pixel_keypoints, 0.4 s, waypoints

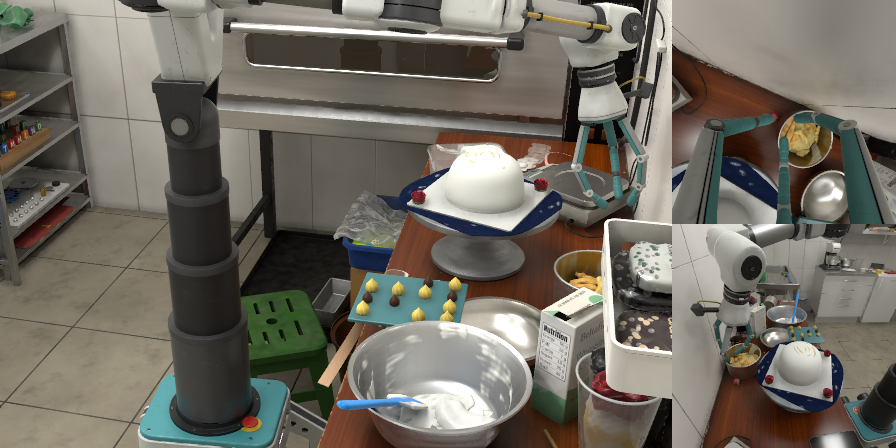R 484 -44 1514, 24 93 27, -35 34 -87, 36, tips 0 -25 200, 21 12 200, -21 12 200. Base. Camera 1628, -1 -89 -46

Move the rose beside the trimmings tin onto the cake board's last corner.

R758454539771540537768558535t500500500i501501500m499500500 B500500500
